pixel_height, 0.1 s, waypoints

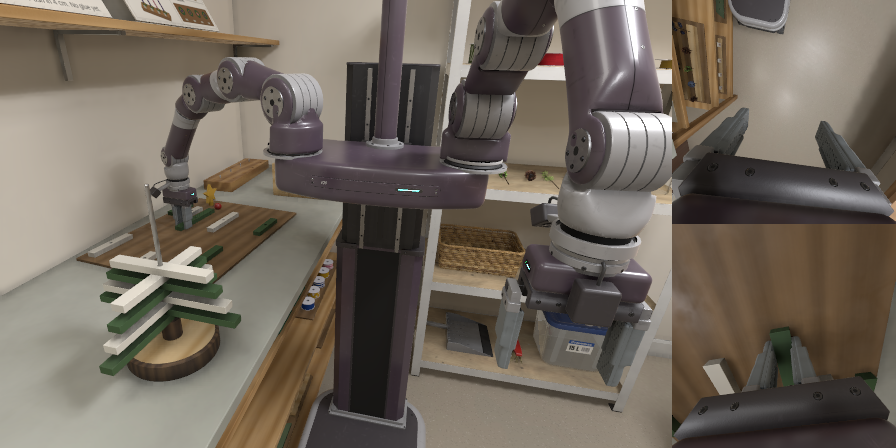R -485 508 1163, -1 100 0, -95 -1 33, 23. L 240 291 324, 0 100 0, 98 0 -22, 94. Base. Camera 531, 1 39 92, 100 -2 0

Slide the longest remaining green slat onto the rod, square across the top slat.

R182220033500498500477 L554359239500500500500 B501500500
